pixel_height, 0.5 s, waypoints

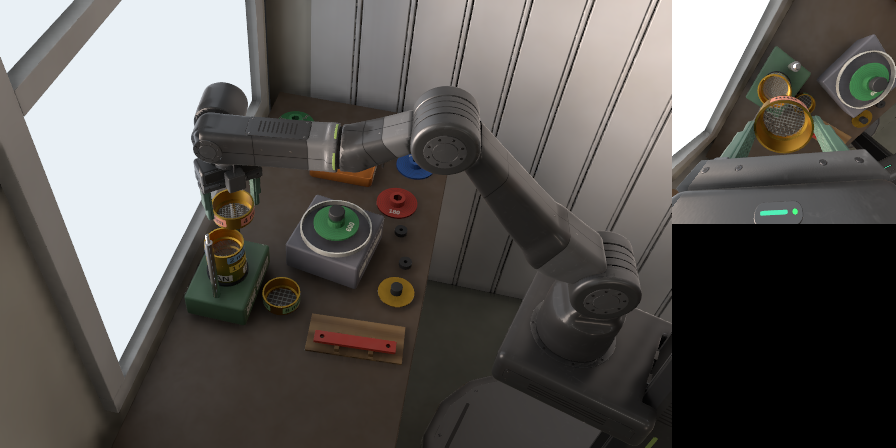R -162 967 899, 0 100 0, 89 0 45, 79. Camera 1250, 2 75 66, 100 -3 0

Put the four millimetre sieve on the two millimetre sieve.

R221225208500501500487
